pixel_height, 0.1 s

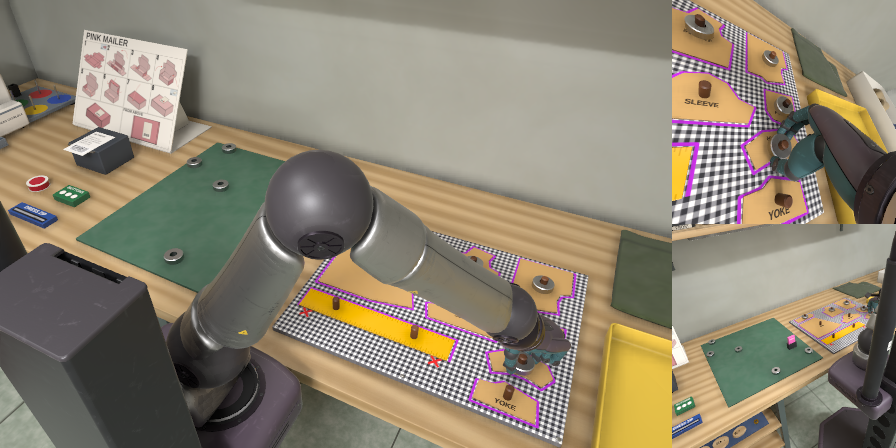R 311 716 533, 0 100 0, 84 -1 55, 34, tips 16 21 124, 24 71 125, 6 71 125, -10 42 56, -22 42 51. Base. Camera 746, -1 61 79, 100 1 0

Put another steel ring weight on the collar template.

R521360029500500500502t500498500i500502500m500502500r500500500l500500500 B500500500
